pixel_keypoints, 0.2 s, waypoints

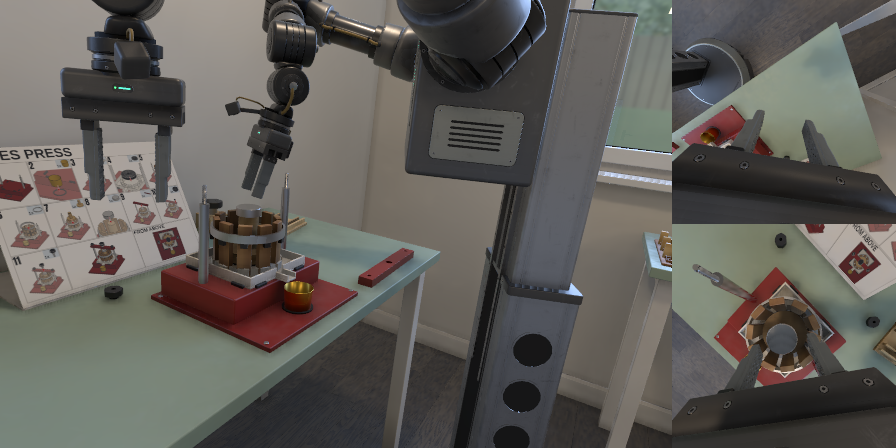R -166 -73 906, -35 93 13, -44 -29 85, 63. L -226 -38 497, -10 96 27, -97 -3 -26, 54. Base. Camera 1174, 9 -96 -27

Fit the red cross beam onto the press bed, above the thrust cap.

R436340516436432523412422506 L293275502 B500500500
